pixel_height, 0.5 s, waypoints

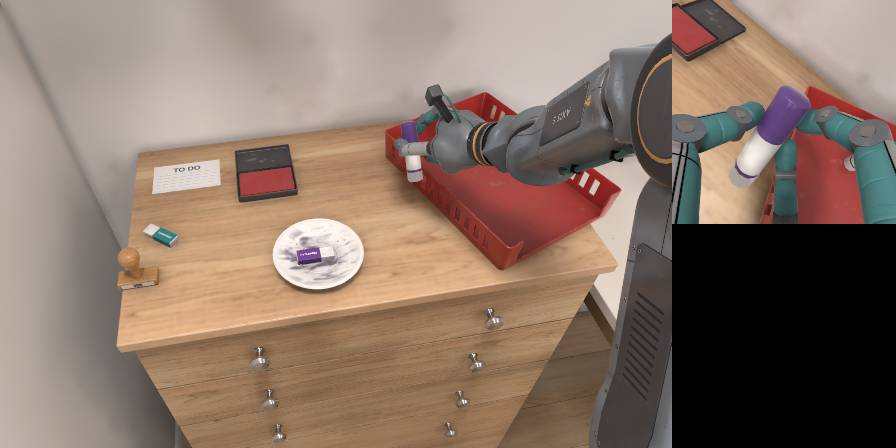R 122 540 680, -50 51 70, 85 12 51, 25, tips 0 -25 147, 14 11 145, -15 11 145. Camera 682, -1 74 68, 100 1 0

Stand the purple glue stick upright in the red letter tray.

R482127142541488516485t500507498i497495498m503496498
